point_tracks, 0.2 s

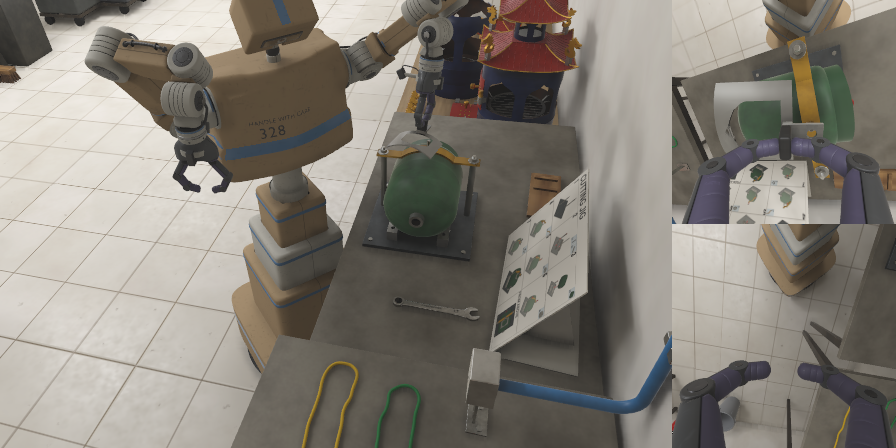R -291 -72 1227, 4 73 68, 99 6 -12, 26, tips 0 -21 130, 0 21 131. L 227 -258 1424, -5 86 51, 45 -44 78, 6, tips 0 13 130, 0 -10 131. Base. Camera 1066, -6 -75 -65
0: (194.8, 147.1, 1.145)
1: (196.3, 190.7, 1.229)
2: (215.9, 191.7, 1.224)
3: (0.000, -0.021, 0.130)
4: (0.000, 0.021, 0.131)
10: (427.9, 79.2, 1.363)
11: (423.1, 123.2, 1.434)
12: (419.9, 126.2, 1.414)
13: (0.000, 0.013, 0.130)
14: (0.000, -0.010, 0.131)
base: (0.000, 0.000, 0.000)

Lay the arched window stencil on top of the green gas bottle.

0: (194.5, 147.5, 1.145)
1: (196.1, 191.0, 1.229)
2: (215.6, 192.0, 1.224)
3: (0.000, -0.022, 0.130)
4: (0.000, 0.022, 0.130)
10: (429.4, 88.1, 1.350)
11: (427.1, 129.3, 1.432)
12: (426.1, 132.9, 1.417)
13: (0.000, 0.001, 0.122)
14: (0.000, 0.009, 0.118)
